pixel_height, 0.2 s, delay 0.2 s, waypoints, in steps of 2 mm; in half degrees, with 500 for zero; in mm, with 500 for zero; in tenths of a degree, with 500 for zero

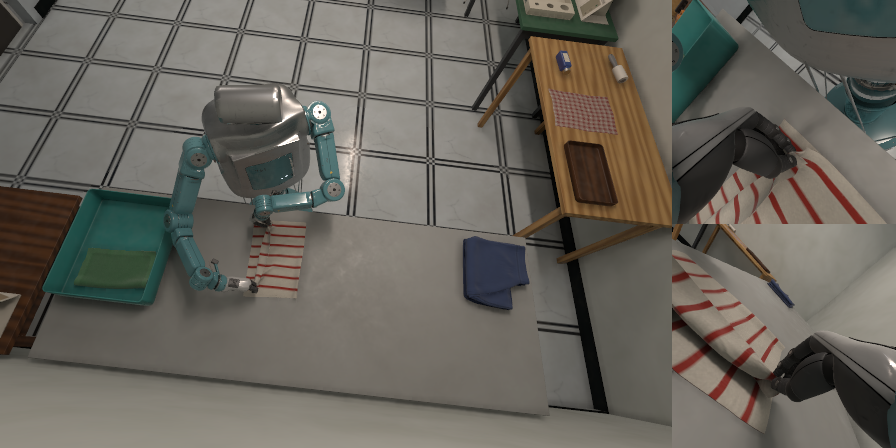R -273 1346 258, 29 95 -7, 95 -30 -8, 0, tips 17 42 123, 22 55 125, 5 53 124. L -234 1344 556, 39 92 -4, 92 -39 -8, 0, tips 16 -41 124, 22 -54 125, 5 -53 124. Base. Camera 2195, 6 92 38, 100 -6 0

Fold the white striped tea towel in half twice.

R247288418499500490500t500514495i498490496m500496498 L263223419499500491500t501484494i498512495m499503499
